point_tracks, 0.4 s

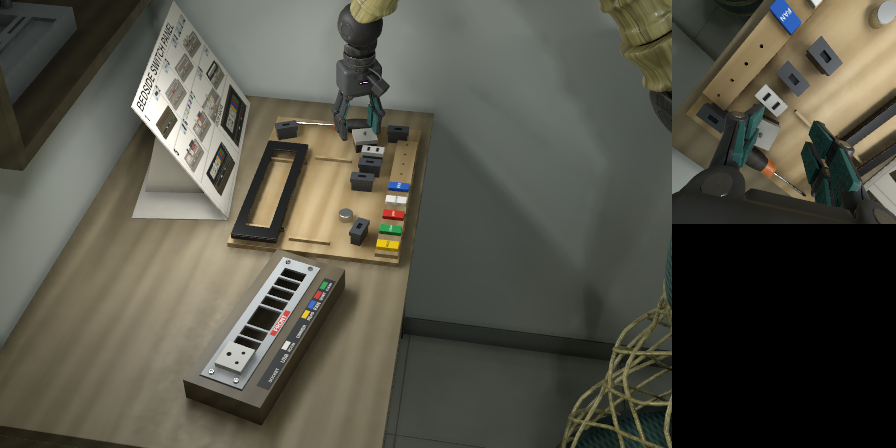R 45 -207 1757, 0 76 65, -95 21 -25, 60. Base. Camera 1868, 0 -76 -65
0: (357.9, 73.7, 1.679)
1: (374.6, 120.7, 1.767)
2: (338.5, 127.5, 1.746)
base: (0.000, 0.000, 0.000)

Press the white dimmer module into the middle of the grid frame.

0: (364.4, 68.1, 1.716)
1: (381.2, 116.0, 1.799)
2: (344.3, 119.2, 1.788)
